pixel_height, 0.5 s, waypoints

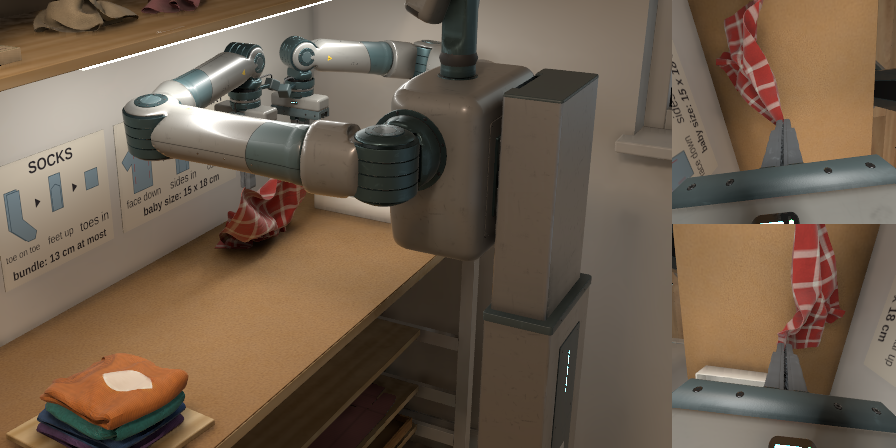R -86 709 2140, 0 100 1, -87 -1 50, 3. L -190 678 1926, -1 100 0, 87 1 -50, 1. Base. Camera 892, 0 37 93, 100 1 0

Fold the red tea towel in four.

R314162208499500499497 L254191222499500499499 B500500500
